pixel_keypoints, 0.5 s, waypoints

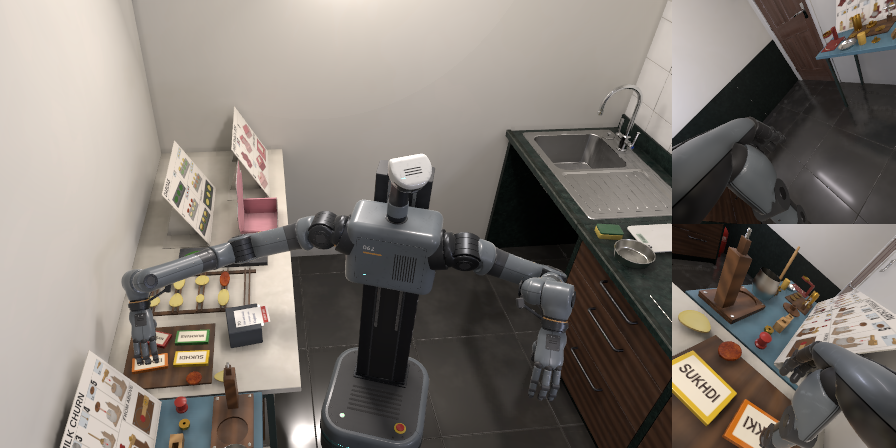R -569 388 1717, -1 80 60, 22 59 -78, 71, tips 17 3 124, 27 90 125, 6 90 125, -17 90 121. L 523 397 1447, -3 79 61, 23 -59 77, 96, tips 17 13 122, 29 -106 123, 6 -107 125, -18 -107 121. Base. Camera 1475, 3 -79 -61

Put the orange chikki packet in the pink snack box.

R305646509313668508312701510t500500500i500500500m500500500r500500500 L709679500 B500500500
